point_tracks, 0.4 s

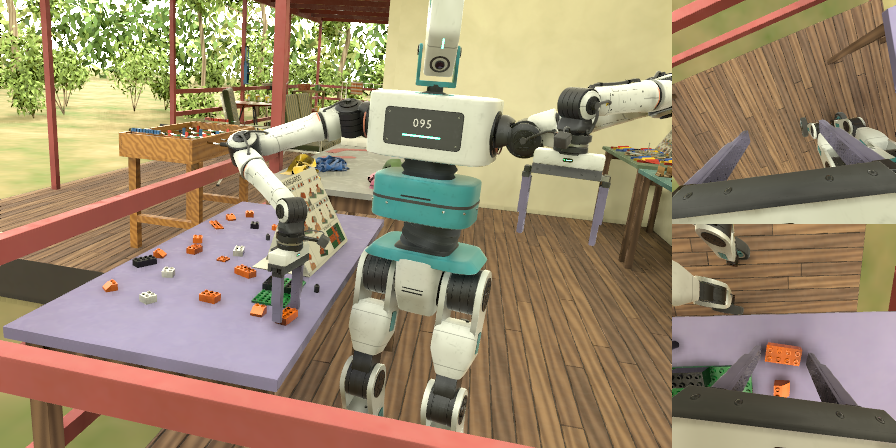R -124 216 1426, -7 96 27, -40 22 -89, 84. L 450 17 1168, -7 96 26, -90 -18 41, 128. Base. Camera 618, 7 -96 -26
0: (287.9, 264.0, 1.394)
1: (295.0, 302.2, 1.472)
2: (275.1, 316.8, 1.379)
10: (565.0, 173.6, 1.136)
11: (517.6, 225.0, 1.198)
12: (593.8, 238.2, 1.138)
base: (0.000, 0.000, 0.000)

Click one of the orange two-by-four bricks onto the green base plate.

0: (287.8, 267.2, 1.397)
1: (291.2, 307.9, 1.457)
2: (279.0, 316.9, 1.400)
10: (565.0, 173.7, 1.136)
11: (517.6, 225.0, 1.198)
12: (593.8, 238.2, 1.138)
